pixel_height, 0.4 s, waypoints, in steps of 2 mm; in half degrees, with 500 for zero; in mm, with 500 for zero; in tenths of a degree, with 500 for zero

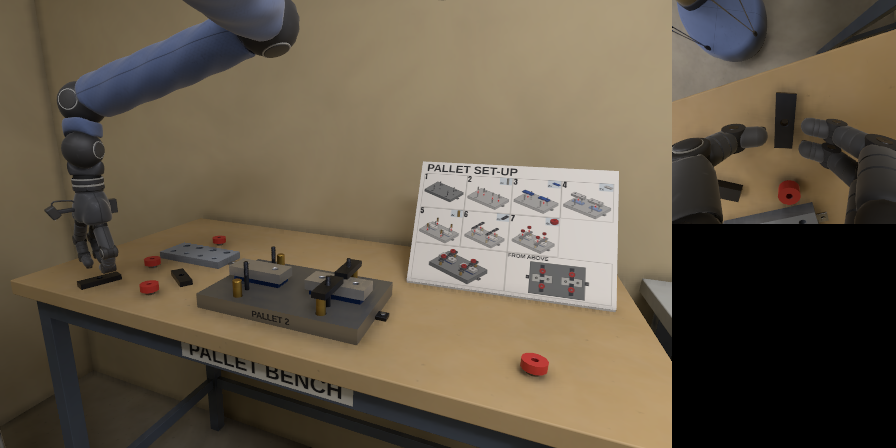R -526 344 867, 0 100 0, -73 0 69, 37, tips 0 -31 158, 15 29 160, -15 29 160. Base. Camera 1239, 0 26 97, 100 -1 0

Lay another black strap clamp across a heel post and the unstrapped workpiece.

R099276437500499500501t500500500i500501500m500499500
